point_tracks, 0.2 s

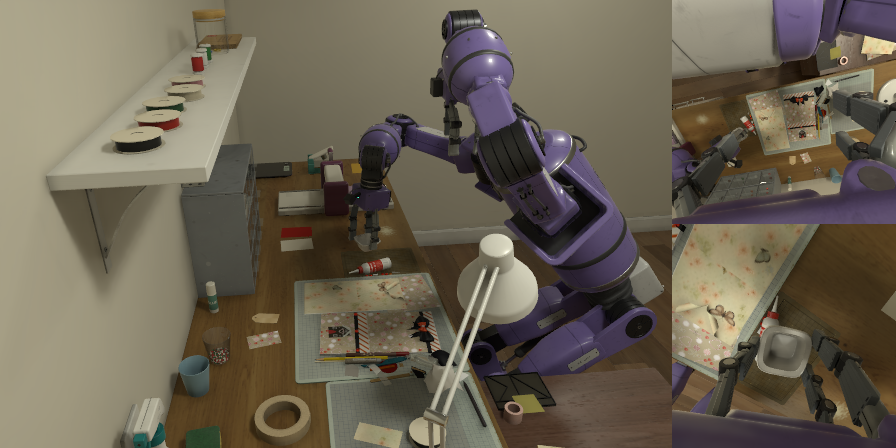R 92 42 1628, -5 91 41, -44 -39 81, 67. L 271 -179 1228, 5 89 45, 8 45 -89, 128. Camera 869, -3 -89 -45
0: (369.0, 199.7, 1.578)
1: (373.2, 243.2, 1.592)
2: (359.0, 231.2, 1.663)
10: (458.5, 89.7, 1.174)
11: (465.4, 154.2, 1.162)
12: (447.1, 133.4, 1.294)

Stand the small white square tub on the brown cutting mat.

0: (369.3, 201.0, 1.620)
1: (373.2, 243.3, 1.636)
2: (360.4, 231.6, 1.706)
10: (458.5, 89.6, 1.174)
11: (465.4, 154.1, 1.162)
12: (447.1, 133.4, 1.294)
